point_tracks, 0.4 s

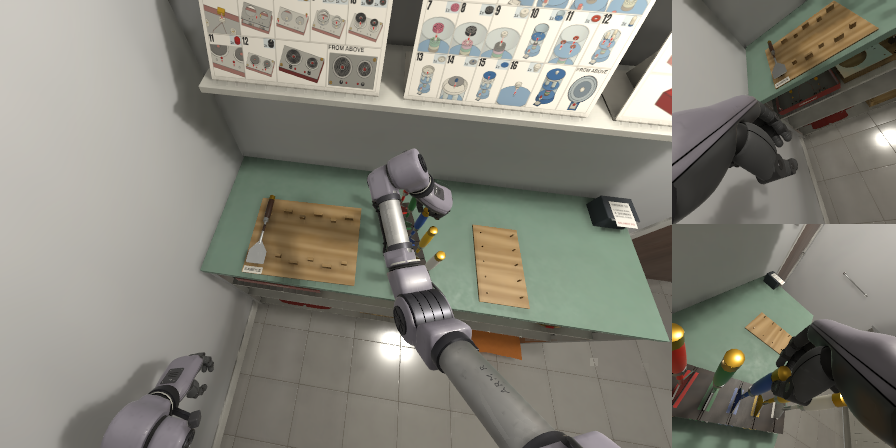R 269 -43 761, 0 44 90, 100 8 -4, 20, tips 14 29 124, 22 64 125, 5 65 125, -12 42 56, -28 41 51. L -339 399 672, 3 62 79, 7 78 -62, 26, tips 15 -26 124, 22 -68 126, 5 -68 126, -11 -40 66, -27 -38 59. Base. Camera 993, 0 -44 -90
0: (441.6, 185.2, 0.653)
1: (419.6, 207.9, 0.762)
2: (433.4, 209.0, 0.760)
3: (0.014, 0.029, 0.124)
4: (0.022, 0.064, 0.125)
5: (0.005, 0.065, 0.125)
6: (-0.012, 0.042, 0.056)
7: (-0.028, 0.041, 0.051)
10: (181.4, 368.8, 0.578)
11: (202.0, 387.3, 0.658)
12: (206.4, 366.7, 0.687)
13: (0.015, -0.026, 0.124)
14: (0.022, -0.068, 0.126)
15: (0.005, -0.068, 0.126)
16: (-0.011, -0.040, 0.066)
17: (-0.027, -0.038, 0.059)
base: (0.000, 0.000, 0.000)

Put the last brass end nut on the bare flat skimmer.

0: (441.3, 185.5, 0.654)
1: (420.1, 213.8, 0.754)
2: (432.3, 204.0, 0.769)
3: (0.015, 0.022, 0.124)
4: (0.022, 0.069, 0.125)
5: (0.005, 0.071, 0.125)
6: (-0.012, 0.041, 0.061)
7: (-0.028, 0.040, 0.055)
10: (181.5, 368.9, 0.578)
11: (202.1, 387.6, 0.658)
12: (206.5, 366.8, 0.686)
14: (0.023, -0.068, 0.126)
16: (-0.012, -0.040, 0.065)
